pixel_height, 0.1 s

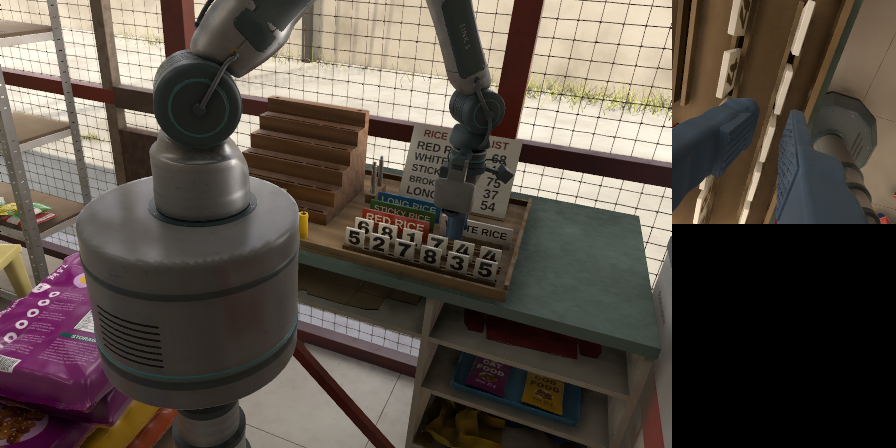R 256 485 939, -1 100 1, -40 0 -92, 20. Base. Camera 594, 2 45 89, 100 -5 0

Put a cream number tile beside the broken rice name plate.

R460241092499500499500 B500500500
